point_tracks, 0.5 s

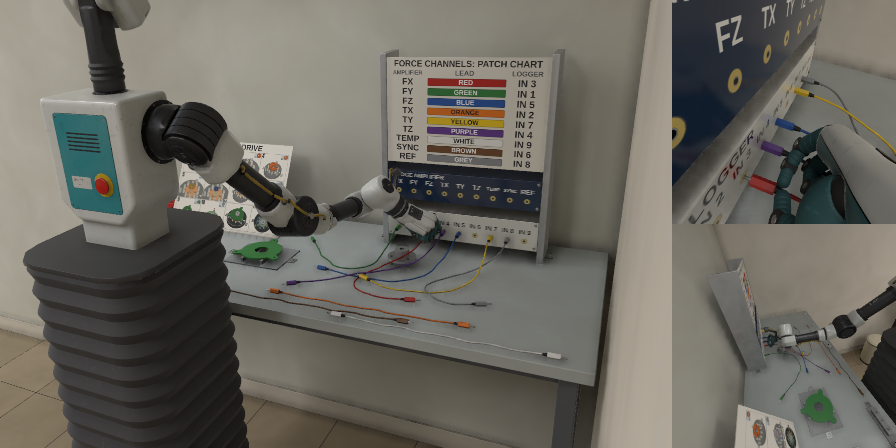R 258 39 1739, 21 65 73, 93 10 -36, 0, tips 17 36 107, 21 53 109, 7 45 64, -10 43 56, -22 42 51. Base. Camera 736, -5 -93 -36
0: (420.4, 208.8, 1.652)
1: (421.7, 236.2, 1.743)
2: (428.5, 237.0, 1.736)
3: (0.017, 0.036, 0.107)
4: (0.021, 0.053, 0.109)
5: (0.007, 0.045, 0.064)
6: (-0.010, 0.043, 0.056)
7: (-0.022, 0.042, 0.051)
base: (0.000, 0.000, 0.000)

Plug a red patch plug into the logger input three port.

0: (420.2, 207.8, 1.658)
1: (421.4, 235.1, 1.750)
2: (428.3, 235.9, 1.743)
3: (0.019, 0.045, 0.102)
4: (0.021, 0.044, 0.103)
5: (0.007, 0.045, 0.063)
7: (-0.021, 0.042, 0.052)
